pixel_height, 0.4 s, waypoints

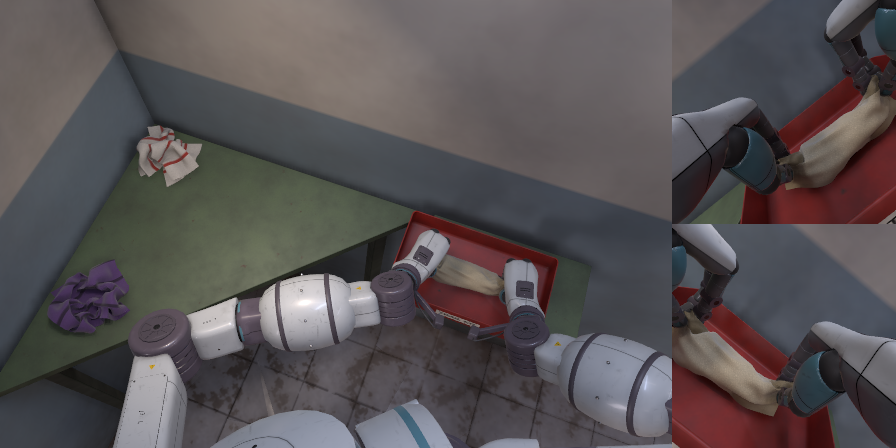R 383 1224 438, 14 93 35, 19 -37 91, 0, tips 18 45 152, 28 64 155, 6 54 151. L 212 1230 504, 14 93 35, -48 37 -79, 0, tips 20 -44 153, 28 -64 155, 6 -59 152. Base. Camera 1286, 0 90 43, 100 0 0

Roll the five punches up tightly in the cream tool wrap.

R506286061499500501500t507526490i501478491m500497499 L427259055498500501500t504474490i500521491m500504497 B500500500
